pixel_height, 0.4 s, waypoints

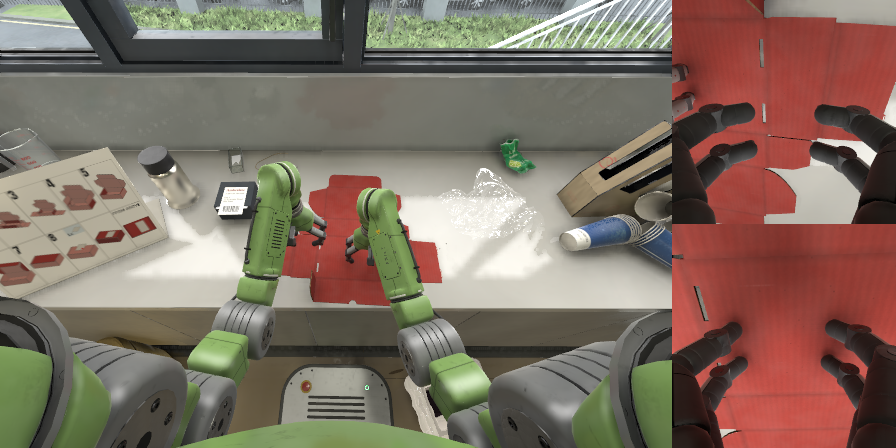R 94 721 368, 0 100 1, -100 0 6, 73, tips 18 -44 146, 18 44 147, -18 44 147, -18 -44 147. L -90 671 394, 14 99 -1, -99 14 5, 46, tips 18 31 131, 18 -31 131, -18 -31 131, -18 31 131. Base. Head 1 56. Camera 739, 0 83 56, 100 0 0

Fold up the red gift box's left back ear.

R365257006499500500504t500499500i500503501m500501500r500506500 L304225023501500505501t500500500i500500500m500501500r500500500 B500500500 E502499
